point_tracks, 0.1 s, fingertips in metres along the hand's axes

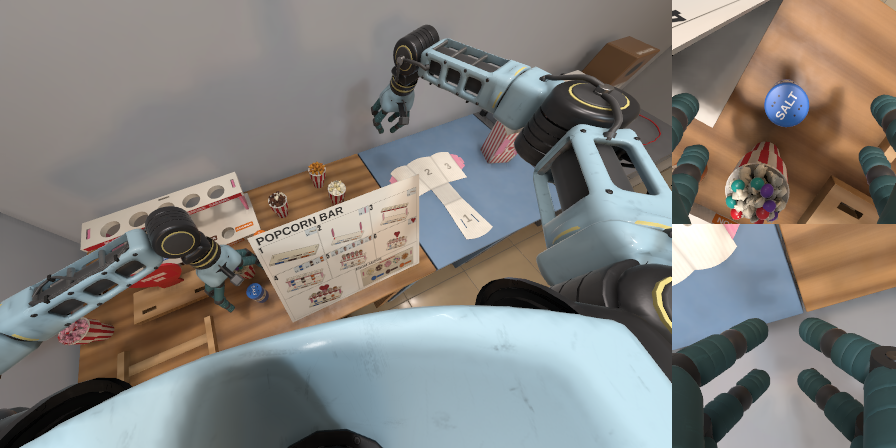R 150 -298 667, -5 23 97, -99 9 -7, 17, tips 19 -17 131, 19 17 131, -19 17 131, -19 -17 131. L -223 143 545, 21 58 78, -58 72 -38, 101, tips 19 59 131, 19 -58 131, -19 -58 132, -19 59 131. Base. Head -13 62. Camera 686, 0 -47 -88
0: (398.6, 90.3, 0.551)
1: (391.6, 122.5, 0.669)
2: (379.3, 123.2, 0.666)
3 thumb: (0.019, -0.017, 0.131)
4 index: (0.019, 0.017, 0.131)
5 middle: (-0.019, 0.017, 0.131)
6 ring: (-0.019, -0.017, 0.131)
10: (211.7, 259.0, 0.451)
11: (224.0, 303.0, 0.522)
12: (260.7, 262.0, 0.569)
13 thumb: (0.019, 0.059, 0.131)
14 index: (0.019, -0.058, 0.131)
15 middle: (-0.019, -0.058, 0.132)
16 ring: (-0.019, 0.059, 0.131)
base: (0.000, 0.000, 0.000)
head: (-0.224, 1.075)

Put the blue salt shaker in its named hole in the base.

0: (398.7, 90.3, 0.550)
1: (391.7, 122.5, 0.668)
2: (379.3, 123.2, 0.666)
3 thumb: (0.019, -0.017, 0.132)
10: (212.5, 259.7, 0.453)
11: (225.7, 302.3, 0.525)
12: (260.3, 263.6, 0.570)
13 thumb: (0.019, 0.053, 0.131)
14 index: (0.019, -0.052, 0.131)
15 middle: (-0.019, -0.053, 0.132)
16 ring: (-0.019, 0.053, 0.131)
